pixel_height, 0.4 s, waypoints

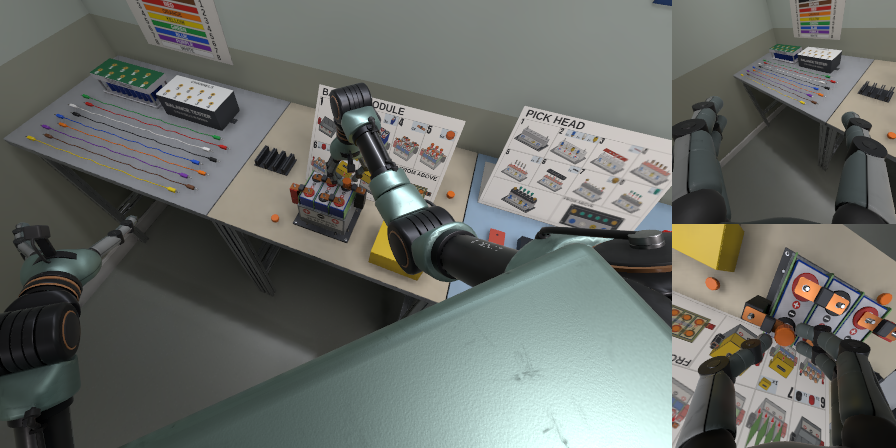R 31 633 526, 0 100 0, -99 0 -10, 25, tips 0 -22 146, 12 20 146, -12 21 147. L -445 452 262, -40 37 84, 91 25 32, 126, tips 0 75 145, 12 -74 147, -12 -74 147. Base. Camera 800, 0 86 51, 100 0 0

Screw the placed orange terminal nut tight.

R346177166500392500499t500501500i500500500m500500500 L080227348500500500500 B500500500
